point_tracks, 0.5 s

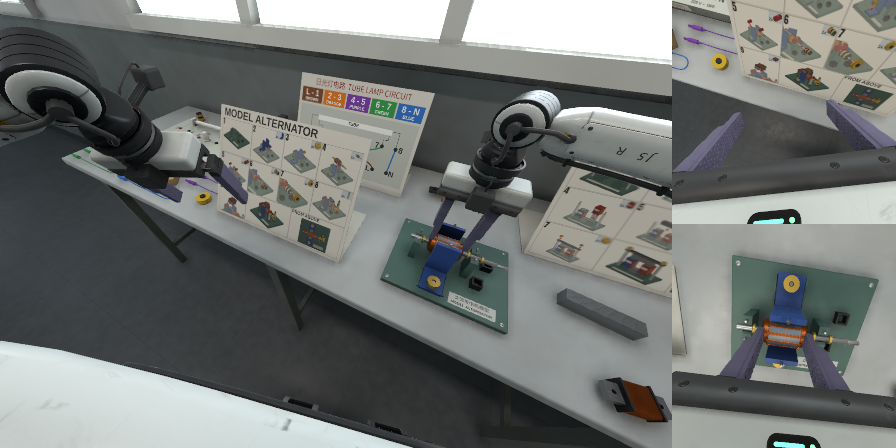R 253 32 496, -1 67 75, 89 35 -30, 60. L -258 -57 455, 2 29 96, 100 3 -3, 128. Base. Head 12 48. Camera 494, 0 -66 -75
0: (474.9, 196.3, 0.407)
1: (430.9, 230.8, 0.508)
2: (468.4, 244.0, 0.484)
10: (164.0, 162.2, 0.341)
11: (244.1, 195.7, 0.453)
12: (172.4, 194.0, 0.457)
base: (0.000, 0.000, 0.000)
head: (0.214, 0.844)

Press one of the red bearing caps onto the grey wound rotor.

0: (484.2, 181.8, 0.381)
1: (436.5, 221.3, 0.482)
2: (475.4, 234.3, 0.459)
10: (164.0, 162.3, 0.341)
11: (244.0, 195.8, 0.453)
12: (172.3, 194.0, 0.457)
